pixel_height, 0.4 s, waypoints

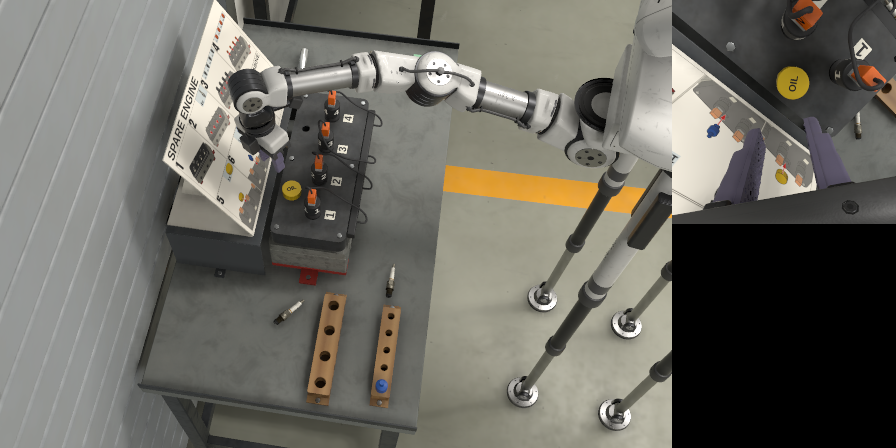R -136 1396 926, 13 99 -2, 70 -11 -70, 34. Base. Camera 1681, 0 87 48, 100 0 0

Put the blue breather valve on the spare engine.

R274172306496460503492 B499500500
